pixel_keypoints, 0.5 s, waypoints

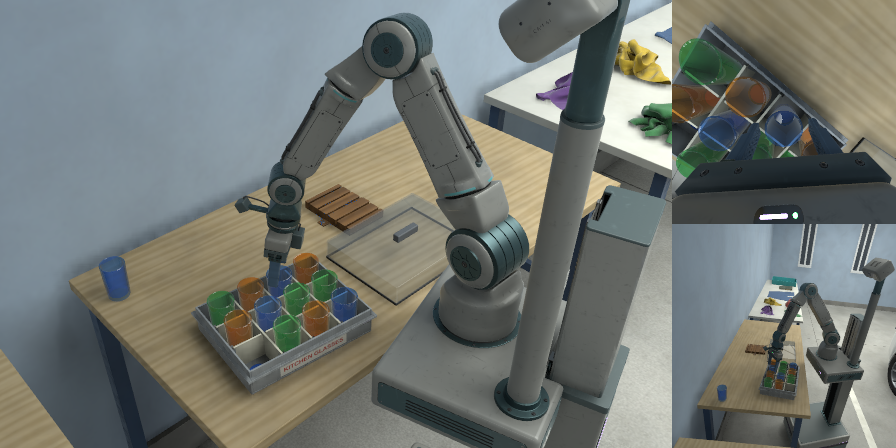R -124 96 1517, -13 79 60, 16 -58 80, 69. Base. Camera 1076, -1 -81 -59

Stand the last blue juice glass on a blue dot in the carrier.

R403472488389562484403516493 B500500500
